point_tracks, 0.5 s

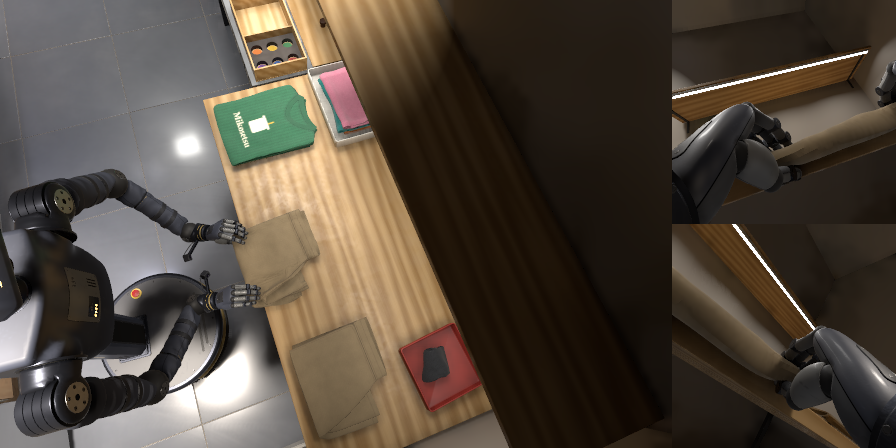R -271 229 1348, 96 1 29, 28 -37 -89, 6, tips 15 42 120, 21 61 124, 4 64 123, -12 63 122, -27 64 110. L -331 61 1401, 94 28 18, -28 38 88, 19, tips 15 -19 126, 22 -51 122, 4 -56 123, -13 -60 123, -28 -58 110. Base. Camera 2136, 7 -31 -95
0: (218.7, 291.8, 1.312)
1: (255.0, 291.0, 1.359)
2: (255.8, 289.4, 1.336)
3: (0.015, 0.042, 0.120)
4: (0.021, 0.061, 0.124)
5: (0.004, 0.064, 0.123)
6: (-0.012, 0.063, 0.122)
7: (-0.027, 0.064, 0.110)
10: (207.7, 230.7, 1.379)
11: (241.2, 242.0, 1.418)
12: (242.0, 238.3, 1.384)
13: (0.015, -0.019, 0.126)
14: (0.022, -0.051, 0.122)
15: (0.004, -0.056, 0.123)
16: (-0.013, -0.060, 0.123)
17: (-0.028, -0.058, 0.110)
base: (0.000, 0.000, 0.000)

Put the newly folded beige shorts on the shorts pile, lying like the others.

0: (218.1, 292.0, 1.311)
1: (254.5, 291.1, 1.356)
2: (255.1, 289.8, 1.339)
3: (0.017, 0.050, 0.118)
4: (0.020, 0.054, 0.122)
5: (0.004, 0.060, 0.123)
6: (-0.013, 0.060, 0.122)
7: (-0.027, 0.062, 0.110)
10: (206.4, 230.7, 1.377)
11: (240.2, 241.2, 1.409)
12: (240.6, 239.0, 1.388)
13: (0.021, -0.077, 0.100)
14: (0.019, -0.037, 0.116)
15: (0.004, -0.046, 0.120)
16: (-0.012, -0.052, 0.119)
17: (-0.028, -0.055, 0.110)
